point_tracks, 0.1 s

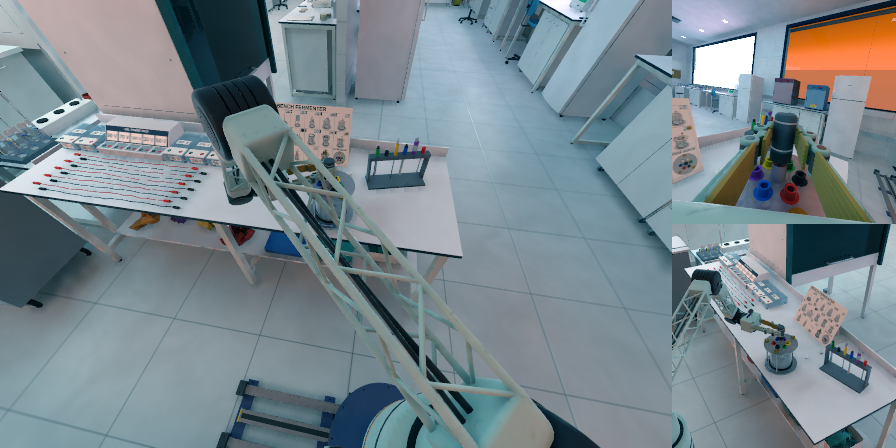R -35 -216 954, 93 -29 23, 37 72 -59, 40. Base. Camera 865, 0 -63 -78
0: (296.2, 175.0, 0.927)
1: (323.4, 163.1, 0.972)
2: (328.7, 172.2, 0.936)
base: (0.000, 0.000, 0.000)

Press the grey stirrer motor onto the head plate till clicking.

0: (296.6, 175.7, 0.930)
1: (324.4, 165.1, 0.970)
2: (328.2, 171.7, 0.944)
